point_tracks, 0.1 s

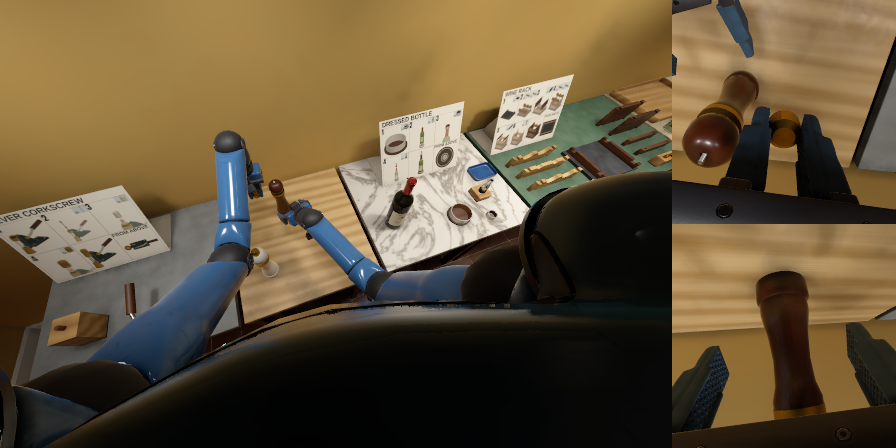R -187 -60 930, -49 -21 84, -77 57 -30, 94. L -289 -111 806, 0 46 89, -96 25 -13, 24. Base. Camera 897, 0 -47 -88
0: (300.4, 213.8, 0.828)
1: (301.1, 201.2, 0.947)
2: (278.4, 216.3, 0.913)
10: (242.8, 169.8, 0.700)
11: (248.6, 193.7, 0.803)
12: (261.0, 190.9, 0.809)
base: (0.000, 0.000, 0.000)

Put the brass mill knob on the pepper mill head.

0: (300.4, 213.8, 0.829)
1: (301.1, 201.2, 0.947)
2: (278.4, 216.3, 0.913)
10: (249.6, 156.7, 0.698)
11: (258.1, 181.8, 0.802)
12: (263.6, 180.2, 0.806)
